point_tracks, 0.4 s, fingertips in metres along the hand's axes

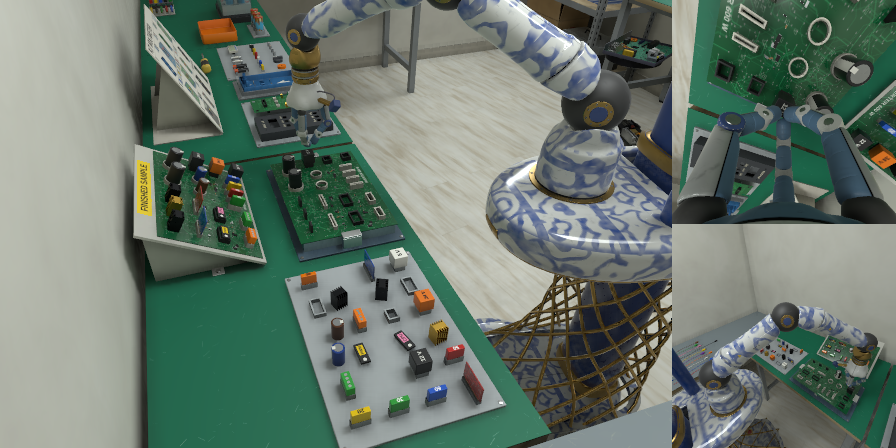R -65 -200 1225, 1 79 62, -96 18 -21, 4, tips 0 -12 146, 8 4 146, -8 4 145. Base. Camera 697, -2 -79 -62
0: (305.2, 91.0, 1.151)
1: (312.5, 138.0, 1.227)
2: (302.6, 139.5, 1.222)
3 thumb: (0.000, -0.012, 0.146)
4 index: (0.008, 0.004, 0.146)
5 middle: (-0.008, 0.004, 0.145)
base: (0.000, 0.000, 0.000)

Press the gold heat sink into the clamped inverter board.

0: (317.2, 99.5, 1.090)
1: (331.3, 148.3, 1.166)
2: (307.0, 150.0, 1.162)
3 thumb: (0.000, -0.025, 0.147)
4 index: (0.022, 0.013, 0.147)
5 middle: (-0.022, 0.012, 0.147)
